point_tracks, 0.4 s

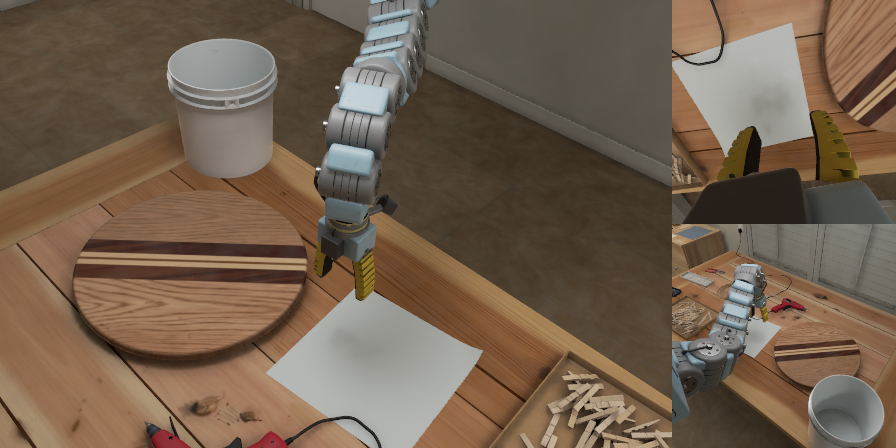R 12 98 1133, -4 75 67, -79 -43 43, 65. Base. Camera 979, 4 -75 -66
0: (345.9, 228.2, 1.053)
1: (362.7, 292.7, 1.114)
2: (322.6, 269.2, 1.151)
base: (0.000, 0.000, 0.000)

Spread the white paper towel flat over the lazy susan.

0: (344.9, 244.9, 1.077)
1: (361.2, 307.0, 1.139)
2: (322.3, 283.7, 1.175)
